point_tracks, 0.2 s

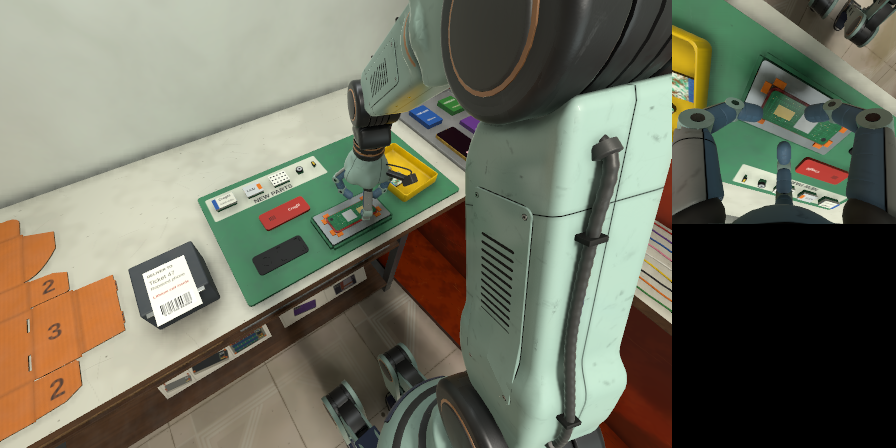R 62 -49 696, 0 59 81, -84 44 -31, 51, tips 0 -34 135, 29 16 135, -29 17 134. Base. Camera 1384, 0 -59 -81
0: (366.1, 162.1, 0.599)
1: (374.4, 195.1, 0.707)
2: (349.1, 207.9, 0.685)
3: (0.000, -0.034, 0.135)
4: (0.029, 0.016, 0.135)
5: (-0.029, 0.017, 0.134)
base: (0.000, 0.000, 0.000)

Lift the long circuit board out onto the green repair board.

0: (365.2, 165.9, 0.607)
1: (373.6, 197.9, 0.715)
2: (348.5, 210.7, 0.693)
3: (0.000, -0.033, 0.135)
4: (0.028, 0.017, 0.135)
5: (-0.028, 0.017, 0.135)
